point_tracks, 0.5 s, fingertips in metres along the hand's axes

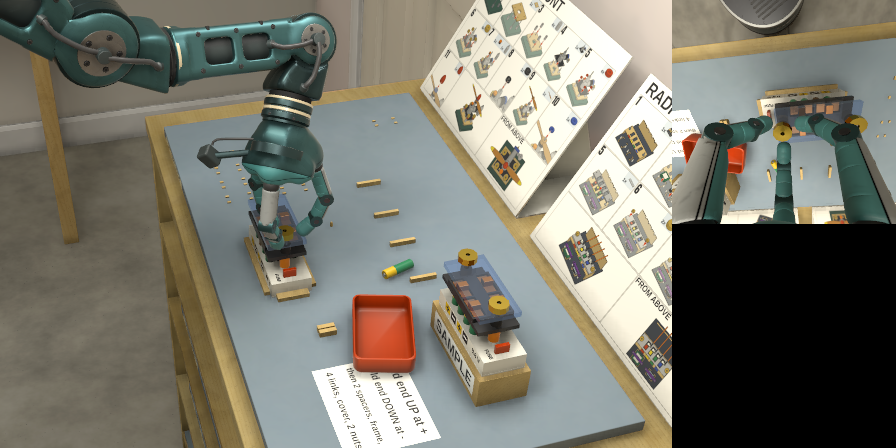R -67 4 1306, -2 80 60, 32 -57 76, 31, tips 0 -24 152, 20 12 152, -21 12 152. Base. Camera 1737, 2 -80 -61
0: (282.0, 148.2, 1.234)
1: (276.0, 237.8, 1.287)
2: (290.2, 215.3, 1.325)
3 thumb: (0.000, -0.024, 0.152)
4 index: (0.020, 0.012, 0.152)
5 middle: (-0.021, 0.012, 0.152)
base: (0.000, 0.000, 0.000)

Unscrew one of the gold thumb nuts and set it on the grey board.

0: (281.8, 148.9, 1.234)
1: (282.2, 232.4, 1.298)
2: (284.2, 220.9, 1.317)
3 thumb: (0.000, -0.013, 0.150)
4 index: (0.008, 0.004, 0.149)
5 middle: (-0.009, 0.005, 0.148)
